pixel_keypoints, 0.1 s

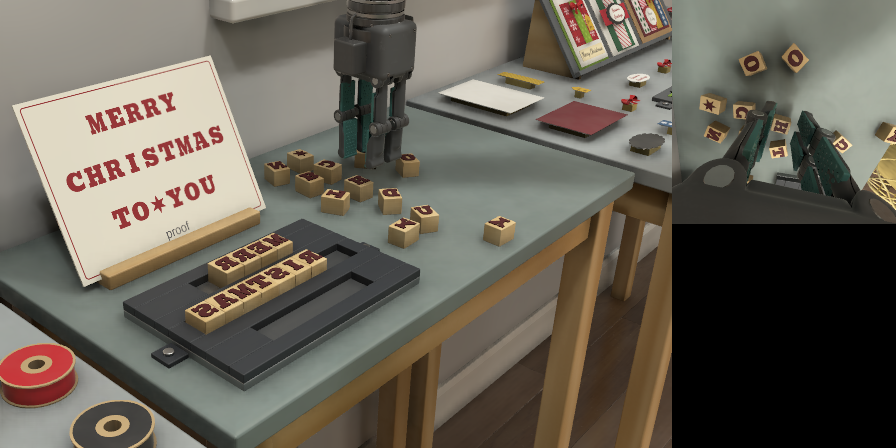R 40 -94 1014, -2 89 45, 69 34 -64, 31. Camera 1195, 2 -89 -45

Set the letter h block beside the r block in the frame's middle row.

R537242505
